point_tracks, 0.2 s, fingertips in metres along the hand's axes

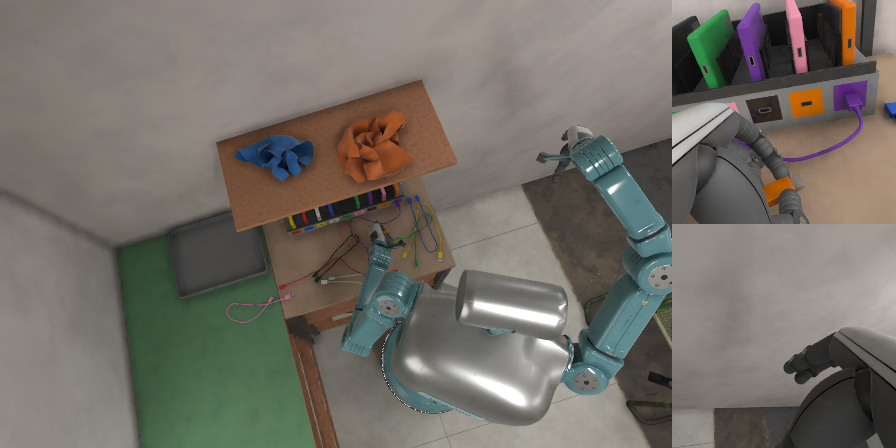R 546 -160 1065, 9 33 94, 39 -88 27, 96, tips 15 -12 123, 21 106 124, 4 106 125. L 195 32 1703, 49 1 87, 56 76 -32, 4, tips 18 -33 106, 19 -59 108, 6 -45 63. Base. Camera 1653, -9 -33 -94
0: (582.5, 130.6, 0.952)
1: (554.9, 177.3, 1.049)
2: (566.7, 136.9, 1.081)
3 thumb: (0.015, -0.012, 0.123)
4 index: (0.021, 0.106, 0.124)
5 middle: (0.004, 0.106, 0.125)
10: (372.5, 231.6, 1.599)
11: (387.2, 233.6, 1.699)
12: (383.5, 228.9, 1.707)
13 thumb: (0.018, -0.033, 0.106)
14 index: (0.019, -0.059, 0.108)
15 middle: (0.006, -0.045, 0.063)
base: (0.000, 0.000, 0.000)

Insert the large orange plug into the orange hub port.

0: (582.7, 130.6, 0.952)
1: (555.0, 177.2, 1.049)
2: (566.8, 136.9, 1.081)
10: (376.4, 231.5, 1.573)
11: (388.7, 230.3, 1.679)
12: (384.7, 227.0, 1.685)
13 thumb: (0.019, -0.038, 0.104)
14 index: (0.019, -0.054, 0.105)
